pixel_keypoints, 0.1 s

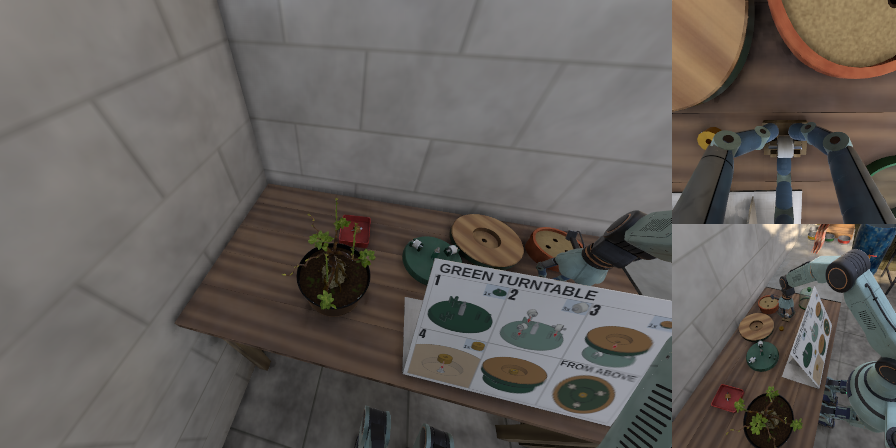R 604 167 664, 3 58 81, 72 55 -42, 27, tips 0 -16 147, 13 8 147, -29 17 147. Base. Camera 644, 0 -66 -75

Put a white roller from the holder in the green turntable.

R746559500704580498718593503t500505500i495497500m501500500
